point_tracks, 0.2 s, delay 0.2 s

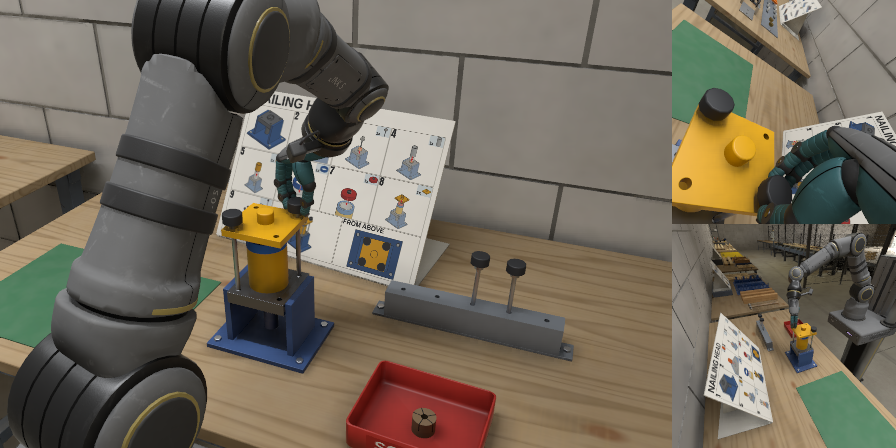R -55 -28 871, -1 88 47, -60 -38 70, 19, tips 12 23 104, 20 55 105, 6 55 105. Base. Camera 605, 0 -88 -47
0: (294.2, 121.4, 0.815)
1: (304.3, 208.3, 0.857)
2: (288.6, 198.4, 0.885)
3: (0.012, 0.023, 0.104)
4: (0.020, 0.055, 0.105)
5: (0.006, 0.055, 0.105)
base: (0.000, 0.000, 0.000)

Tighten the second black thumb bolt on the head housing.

0: (293.5, 121.8, 0.815)
1: (293.7, 207.5, 0.860)
2: (297.4, 199.8, 0.882)
3: (0.016, 0.054, 0.091)
4: (0.017, 0.039, 0.100)
5: (0.005, 0.042, 0.099)
